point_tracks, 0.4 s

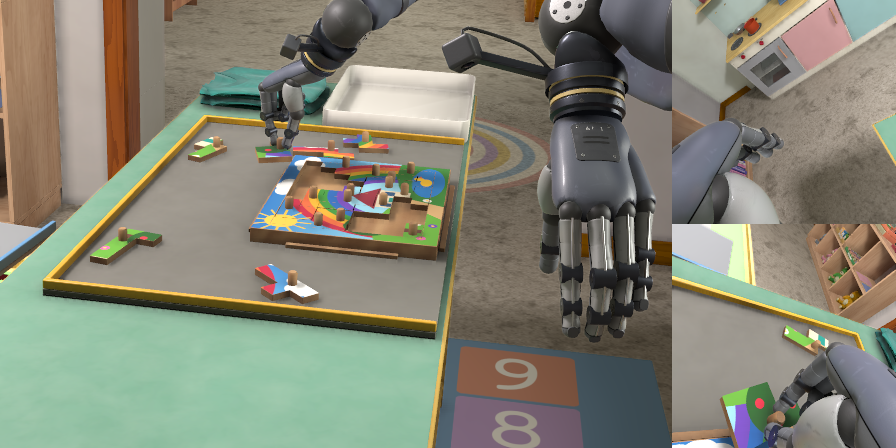R -86 -132 1715, -6 93 36, -78 -27 57, 2, tips 15 34 124, 16 57 126, 7 44 70, -10 40 62, -22 39 57. L 182 52 888, -5 93 37, -2 -37 93, 96, tips 15 12 123, 21 -106 124, 4 -106 125, -13 -107 122, -28 -104 102. Base. Camera 595, 5 -93 -37
0: (282.5, 60.6, 1.672)
1: (284.6, 138.8, 1.709)
2: (274.1, 135.7, 1.721)
3: (0.015, 0.034, 0.124)
4: (0.016, 0.057, 0.126)
5: (0.007, 0.044, 0.070)
6: (-0.010, 0.040, 0.062)
7: (-0.022, 0.039, 0.057)
10: (582.0, 144.8, 0.844)
11: (548.3, 259.4, 0.942)
12: (579.2, 321.1, 0.834)
13: (0.015, 0.012, 0.123)
14: (0.021, -0.106, 0.124)
15: (0.004, -0.106, 0.125)
16: (-0.013, -0.107, 0.122)
17: (-0.028, -0.104, 0.102)
base: (0.000, 0.000, 0.000)

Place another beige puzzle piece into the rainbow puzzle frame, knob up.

0: (290.8, 64.0, 1.653)
1: (293.5, 142.6, 1.691)
2: (281.5, 140.6, 1.698)
3: (0.016, 0.037, 0.124)
4: (0.016, 0.054, 0.125)
5: (0.007, 0.044, 0.071)
6: (-0.010, 0.040, 0.063)
7: (-0.021, 0.039, 0.057)
